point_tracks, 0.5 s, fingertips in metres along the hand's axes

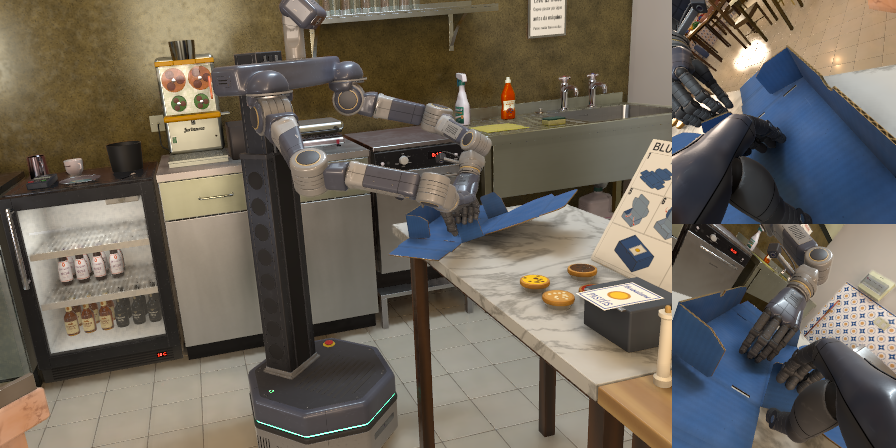R 313 3 1547, 29 75 59, 43 -66 62, 31, tips 15 24 124, 21 70 125, 4 69 126, -12 71 121, -28 72 110. L 350 -5 1714, 9 96 26, 55 -26 79, 88, tips 14 5 124, 21 -97 126, 4 -99 124, -12 -99 122, -28 -98 106. Base. Camera 1335, -8 -96 -28
0: (448.1, 187.7, 1.476)
1: (453.4, 230.8, 1.531)
2: (459.3, 217.9, 1.563)
3 thumb: (0.015, 0.024, 0.124)
4 index: (0.021, 0.070, 0.125)
5 middle: (0.004, 0.069, 0.126)
6 ring: (-0.012, 0.071, 0.121)
7 little: (-0.028, 0.072, 0.110)
10: (455.8, 180.0, 1.682)
11: (464.6, 216.4, 1.756)
12: (449.7, 226.3, 1.671)
13 thumb: (0.014, 0.005, 0.124)
14 index: (0.021, -0.097, 0.126)
15 middle: (0.004, -0.099, 0.124)
16 ring: (-0.012, -0.099, 0.122)
17 little: (-0.028, -0.098, 0.106)
base: (0.000, 0.000, 0.000)

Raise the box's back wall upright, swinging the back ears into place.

0: (453.4, 187.5, 1.493)
1: (458.5, 230.0, 1.549)
2: (464.3, 217.2, 1.580)
5 middle: (0.004, 0.070, 0.126)
10: (455.6, 184.0, 1.686)
11: (464.2, 219.8, 1.761)
12: (449.5, 230.1, 1.678)
13 thumb: (0.015, 0.004, 0.125)
14 index: (0.021, -0.098, 0.126)
15 middle: (0.004, -0.098, 0.125)
17 little: (-0.028, -0.099, 0.105)
